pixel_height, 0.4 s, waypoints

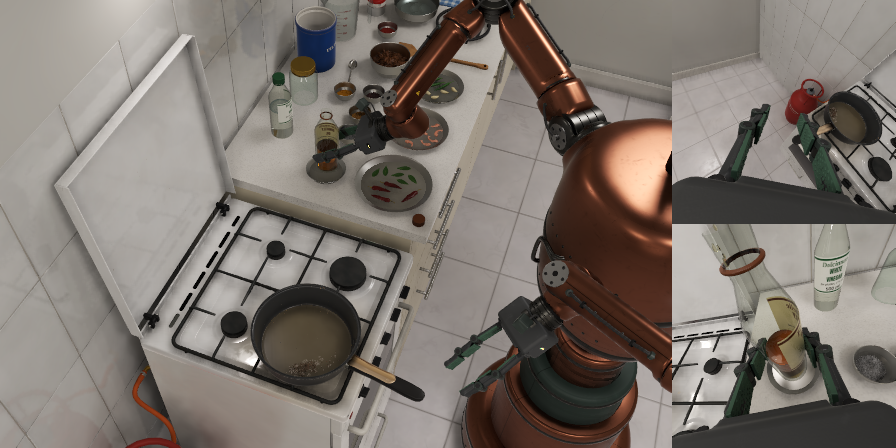R -26 1437 1420, -81 56 18, 22 0 98, 56. L 246 1286 676, -71 64 -29, -38 0 93, 50. Camera 1529, 0 78 63, 100 0 0

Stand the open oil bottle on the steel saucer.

R322152073499500500495 L463373243
